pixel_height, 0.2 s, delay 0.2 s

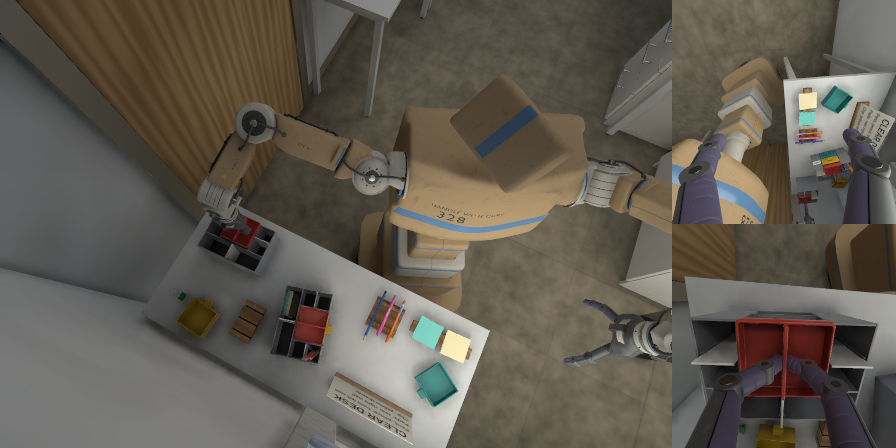R -307 1198 366, 0 100 -1, 91 -1 -42, 0, tips 0 -7 145, 0 6 146. L 558 932 39, -26 96 11, -48 -3 -88, 126, tips 0 75 146, 0 -74 147. Base. Camera 1316, 0 95 30, 100 0 0

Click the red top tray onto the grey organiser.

R239230107500500500501t500535474i500453455 L579331384 B500500500
